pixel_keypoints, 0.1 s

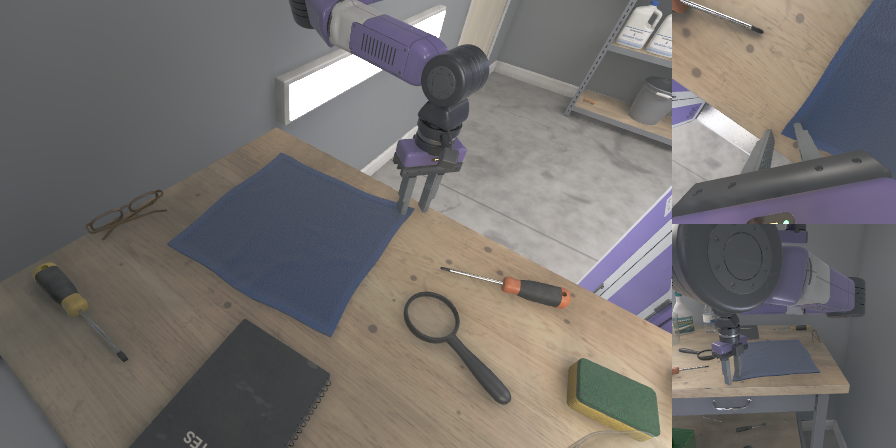R 152 -36 720, -8 69 72, -97 12 -22, 35. Camera 499, 8 -69 -72

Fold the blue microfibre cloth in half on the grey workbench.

R591399503588470504561475502
